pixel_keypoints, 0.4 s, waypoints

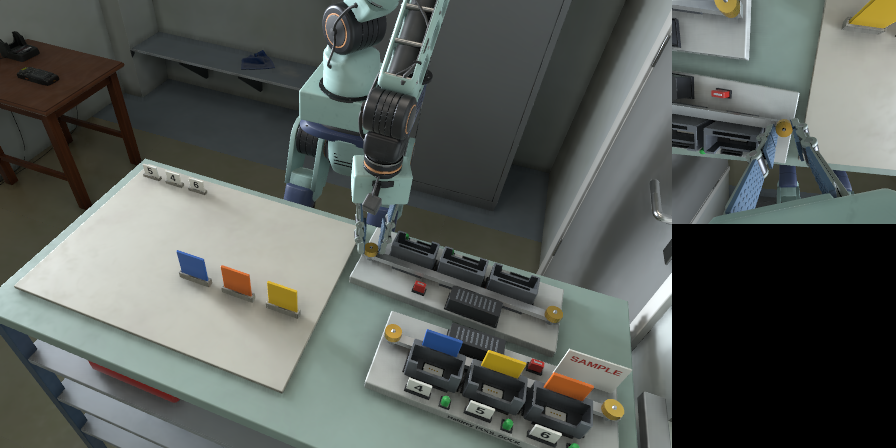R 69 34 932, -4 72 70, -100 -2 -4, 26. Base. Camera 1616, 5 -72 -70

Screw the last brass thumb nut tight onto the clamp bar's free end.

R541454500548517512522534487 B500500500
